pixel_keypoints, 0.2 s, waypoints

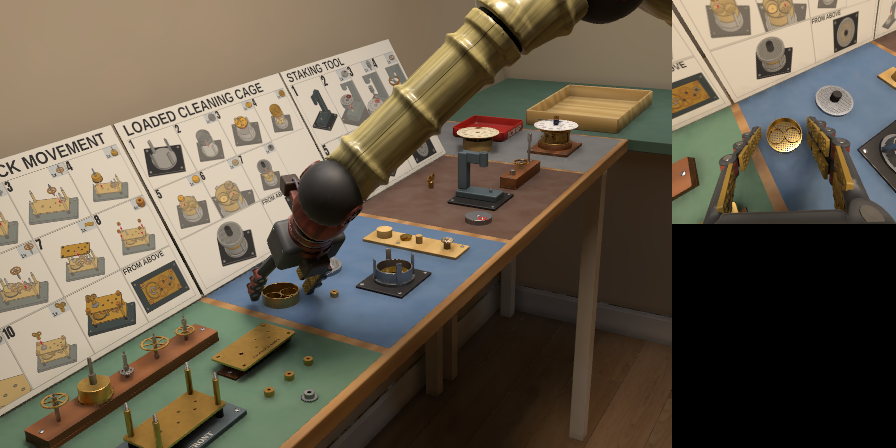R -83 91 1233, -28 47 84, 89 -21 41, 73. Base. Camera 562, -5 -93 -37

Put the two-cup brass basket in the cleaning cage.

R464536501425596505466580497 B500500500
